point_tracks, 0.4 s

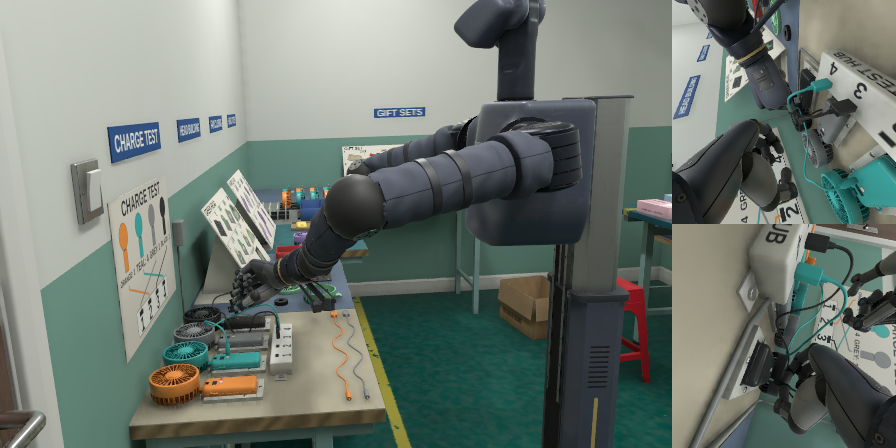R -255 205 1338, -82 40 42, -39 15 -91, 0, tips 18 37 106, 19 55 108, 6 45 62, -10 43 55, -22 42 51. L -218 171 1168, -84 54 -7, 21 20 -96, 11, tips 17 -28 106, 18 -66 108, 6 -43 74, -10 -40 66, -21 -39 60. Base. Camera 521, -3 -98 -21
0: (268.6, 289.6, 1.288)
1: (233.4, 305.3, 1.347)
2: (228.8, 307.6, 1.329)
3: (0.018, 0.037, 0.106)
4: (0.019, 0.055, 0.108)
5: (0.006, 0.045, 0.062)
6: (-0.010, 0.043, 0.055)
7: (-0.022, 0.042, 0.051)
10: (280.5, 272.0, 1.177)
11: (233.4, 305.2, 1.153)
12: (232.9, 300.3, 1.183)
13: (0.017, -0.028, 0.106)
14: (0.018, -0.066, 0.108)
15: (0.006, -0.043, 0.074)
16: (-0.010, -0.040, 0.066)
17: (-0.021, -0.039, 0.060)
base: (0.000, 0.000, 0.000)

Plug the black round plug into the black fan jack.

0: (269.1, 291.9, 1.288)
1: (233.8, 307.5, 1.347)
2: (229.2, 309.9, 1.329)
3: (0.019, 0.046, 0.101)
4: (0.021, 0.046, 0.102)
6: (-0.010, 0.044, 0.055)
7: (-0.021, 0.041, 0.051)
14: (0.017, -0.065, 0.107)
17: (-0.021, -0.039, 0.059)
